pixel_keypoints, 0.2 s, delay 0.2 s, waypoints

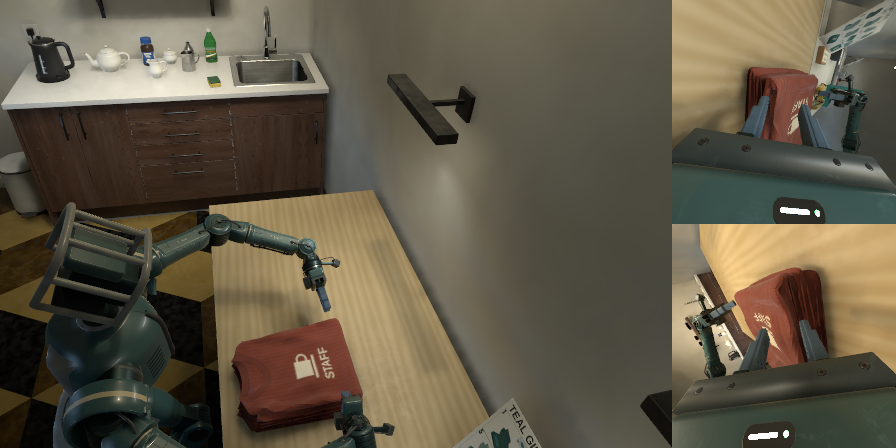R 27 488 1309, -15 -3 99, 5 100 4, 43. L -30 270 1576, 34 89 -29, 8 -33 -94, 42. Base. Camera 1318, 5 -78 -62

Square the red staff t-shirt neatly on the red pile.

R517791490508750492509780490 L476565491488614495486618496 B500500500
